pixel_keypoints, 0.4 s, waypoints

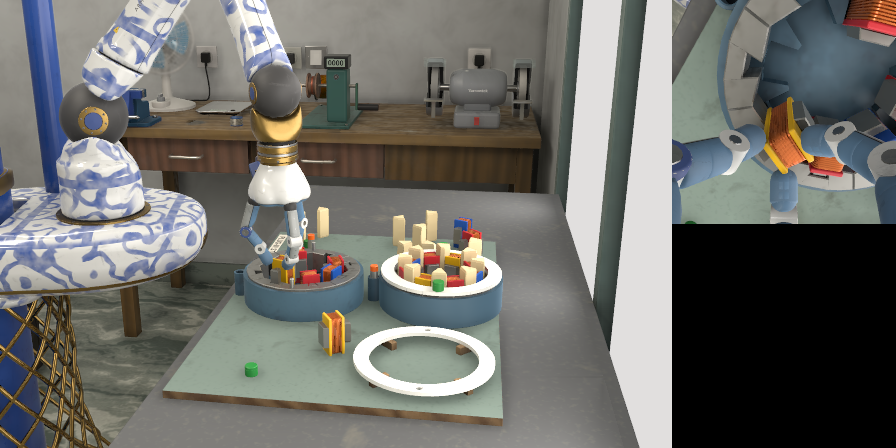R -82 49 1231, 2 95 31, 100 0 -5, 25, tips 0 -21 146, 17 10 147, -18 10 146. Base. Camera 528, -1 -95 -31

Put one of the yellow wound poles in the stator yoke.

R442443502436557502455557502t500512495i484489491m516491492 B500500500
